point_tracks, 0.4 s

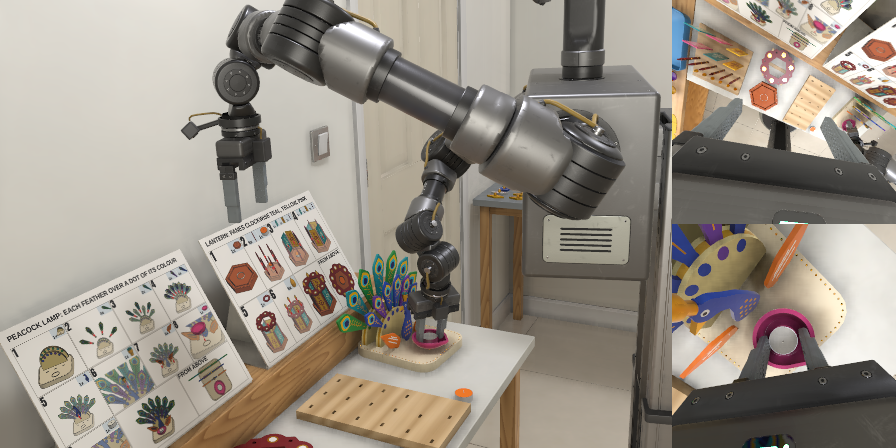R 222 261 1743, -2 85 52, 95 -15 29, 41. L -148 -32 1247, 6 95 29, 27 -30 92, 110. Base. Camera 1571, -6 -95 -29
0: (433.7, 292.5, 1.680)
1: (417.1, 335.8, 1.734)
2: (440.7, 330.8, 1.752)
10: (240.3, 134.0, 1.211)
11: (261.3, 194.0, 1.306)
12: (232.3, 215.3, 1.187)
base: (0.000, 0.000, 0.000)

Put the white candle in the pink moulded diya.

0: (438.3, 279.8, 1.659)
1: (415.7, 325.2, 1.709)
2: (450.7, 317.9, 1.735)
10: (240.3, 133.9, 1.211)
11: (261.3, 194.0, 1.306)
12: (232.4, 215.3, 1.187)
